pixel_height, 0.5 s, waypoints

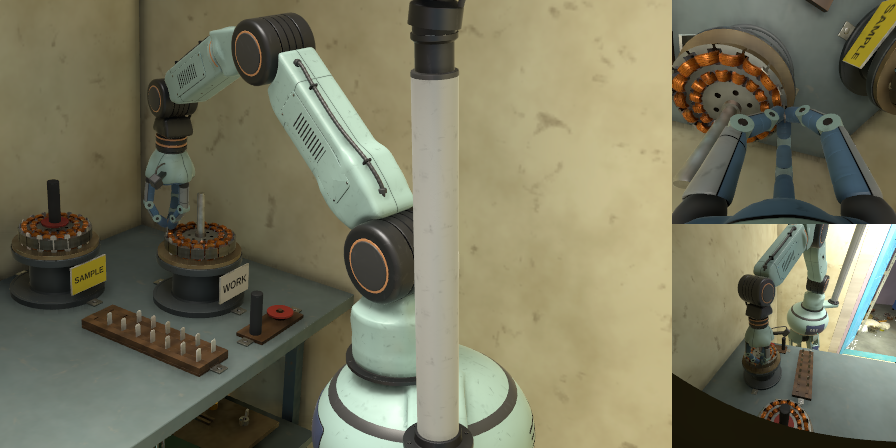R -283 647 1607, -3 100 4, -79 -5 61, 2, tips 0 -7 147, 6 5 145, -10 6 147. Base. Camera 806, 3 37 93, 100 -7 0

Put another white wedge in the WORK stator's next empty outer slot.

R168218163504514497507t500495500i504502500m496503500 B500500500
